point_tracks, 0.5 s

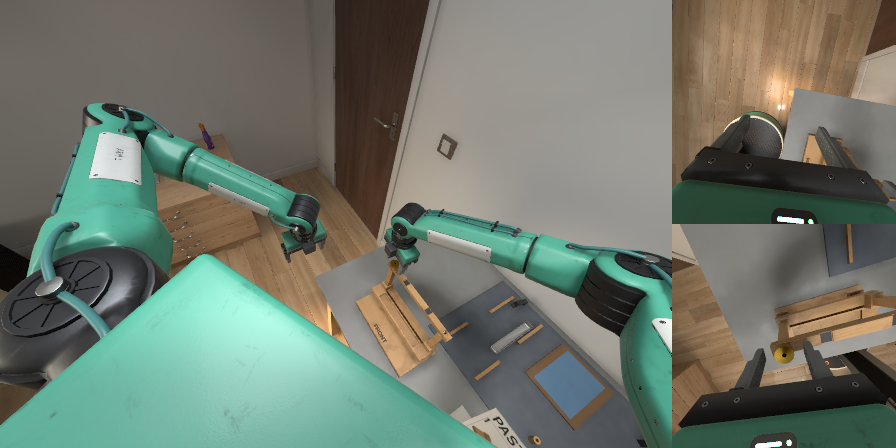R 190 123 772, 2 64 77, 37 71 -60, 56. L -95 84 740, -9 51 85, 89 -35 30, 97. Base. Head 32 50. Camera 934, 0 -64 -77
0: (401.8, 239.8, 0.680)
1: (388.7, 252.5, 0.795)
2: (400.9, 271.7, 0.750)
10: (302.8, 231.5, 0.638)
11: (321.2, 243.4, 0.757)
12: (285.7, 258.0, 0.723)
base: (0.000, 0.000, 0.000)
head: (0.562, 0.872)

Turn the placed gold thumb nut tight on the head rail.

0: (401.5, 240.4, 0.680)
1: (383.9, 256.1, 0.788)
2: (405.4, 268.2, 0.759)
10: (302.9, 231.6, 0.638)
11: (321.2, 243.6, 0.758)
12: (285.8, 258.1, 0.723)
